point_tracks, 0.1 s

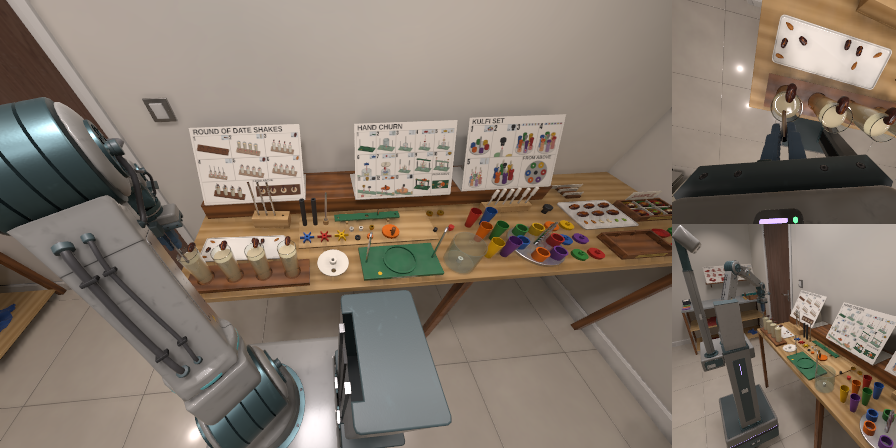R -455 58 653, 0 69 73, 92 -28 26, 9. Base. Head -95 47. Camera 736, 0 -69 -73
0: (148.0, 212.9, 0.566)
1: (167.3, 245.2, 0.649)
2: (178.8, 242.0, 0.657)
base: (0.000, 0.000, 0.000)
head: (-1.654, 0.812)

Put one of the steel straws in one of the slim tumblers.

0: (148.0, 212.9, 0.566)
1: (165.0, 245.8, 0.648)
2: (180.9, 241.4, 0.659)
head: (-1.651, 0.812)
